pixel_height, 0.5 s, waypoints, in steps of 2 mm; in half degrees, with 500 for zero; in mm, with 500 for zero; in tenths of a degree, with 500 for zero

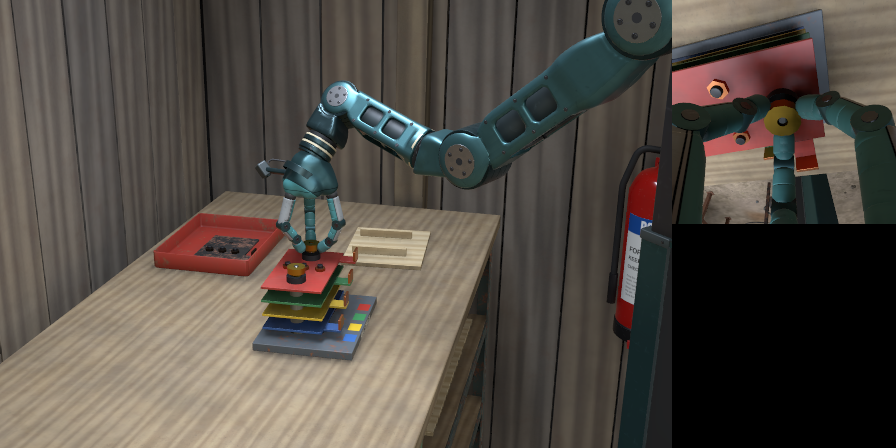R -45 571 1483, 0 100 0, 83 0 56, 24, tips 0 -21 151, 17 10 151, -17 10 151. Base. Camera 1555, 0 34 94, 100 0 0

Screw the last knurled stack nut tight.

R310241493500610501485t500502500i497498499m503498499 B500500500
